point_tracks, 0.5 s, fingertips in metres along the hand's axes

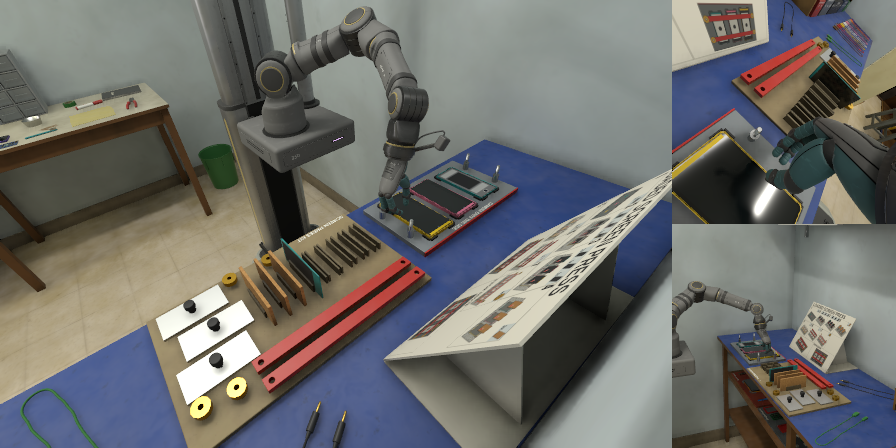R 146 -39 715, 39 62 69, -71 68 -21, 15, tips 12 23 104, 20 50 105, 6 50 105. Base. Camera 1288, -9 -76 -64
0: (384.8, 166.5, 0.633)
1: (404.8, 200.7, 0.719)
2: (394.5, 211.0, 0.711)
3 thumb: (0.012, 0.023, 0.104)
4 index: (0.020, 0.050, 0.105)
5 middle: (0.006, 0.050, 0.105)
base: (0.000, 0.000, 0.000)

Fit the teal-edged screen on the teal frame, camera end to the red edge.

0: (357.3, 151.3, 0.571)
1: (368.2, 202.0, 0.651)
2: (360.9, 206.6, 0.643)
3 thumb: (0.014, 0.036, 0.101)
4 index: (0.019, 0.046, 0.104)
5 middle: (0.005, 0.046, 0.103)
